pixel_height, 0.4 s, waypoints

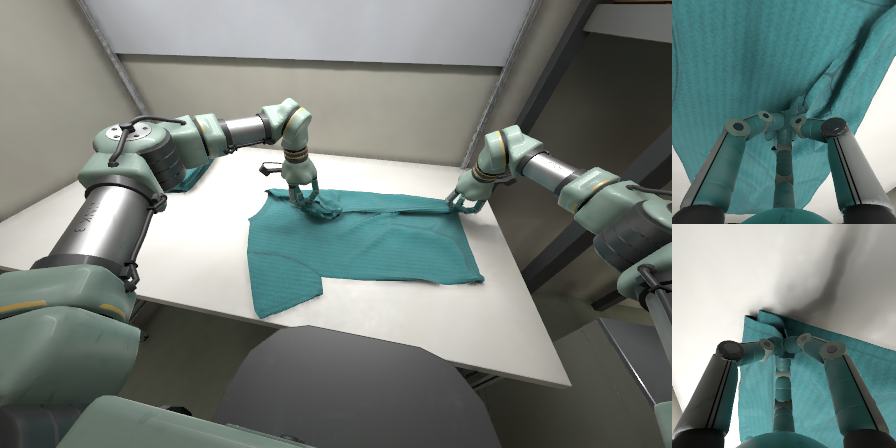R 382 450 537, 6 95 29, -44 29 -85, 1, tips 0 -10 143, 7 3 142, -8 3 142. L -99 424 528, 0 100 4, -57 -3 82, 0, tips 0 7 143, 6 -3 143, -4 -2 141. Base. Camera 499, 0 70 72, 100 0 0

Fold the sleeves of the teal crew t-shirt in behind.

R458203054506504500520t500522486i473486477m526486478 L302191096518507497528t500478484i473516474m526514476 B500500500
